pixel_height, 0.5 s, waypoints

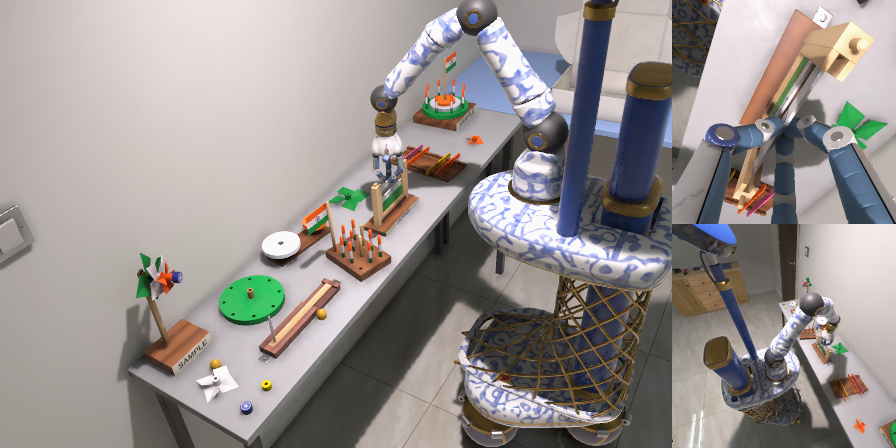R 54 971 1537, 0 100 -1, -82 1 57, 0, tips 0 -9 145, 5 4 145, -5 4 145. Base. Camera 1106, -6 59 81, 99 11 0

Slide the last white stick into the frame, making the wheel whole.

R388183113500500500536t500527481i469481470m531481469 B500500500
